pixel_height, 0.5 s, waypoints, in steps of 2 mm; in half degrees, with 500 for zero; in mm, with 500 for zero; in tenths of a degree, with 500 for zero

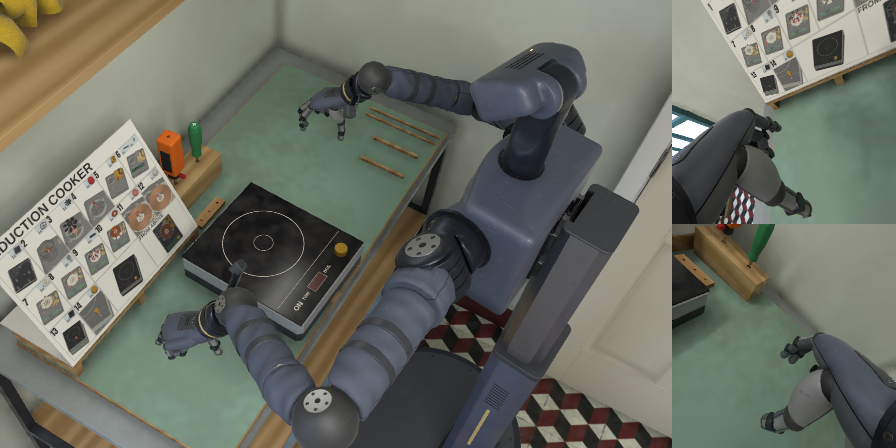R 73 1289 1290, 0 100 -1, -94 0 35, 79, tips 15 0 124, 24 94 126, 6 94 126, -10 40 66, -21 39 59. L -181 1291 686, 0 100 0, 99 0 -14, 71, tips 15 12 123, 16 -104 124, 6 -44 74, -10 -40 66, -21 -39 59. Base. Camera 2253, 7 79 61, 100 -8 0

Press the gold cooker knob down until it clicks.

R321130481500500500500t500500500i500500500m500500500r500500500l500500500 L187345481500500500501t500500500i500499500m500500500r500500499l501500500
